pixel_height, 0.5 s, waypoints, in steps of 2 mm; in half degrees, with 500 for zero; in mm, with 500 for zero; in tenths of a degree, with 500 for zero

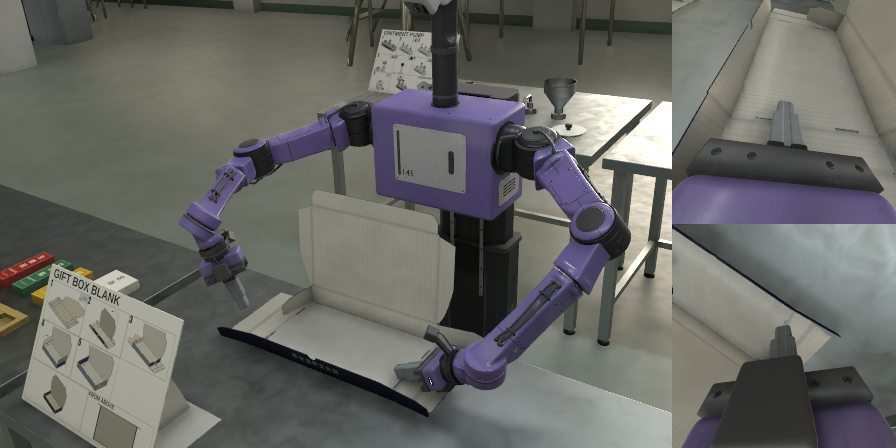R -279 860 1387, 33 93 -13, -94 32 -8, 0. L 64 956 1225, -73 43 53, 59 2 80, 0. Base. Camera 1776, -3 44 90, 100 8 0

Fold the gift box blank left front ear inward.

R222333419503552504500 L402375403499500497500 B500500500
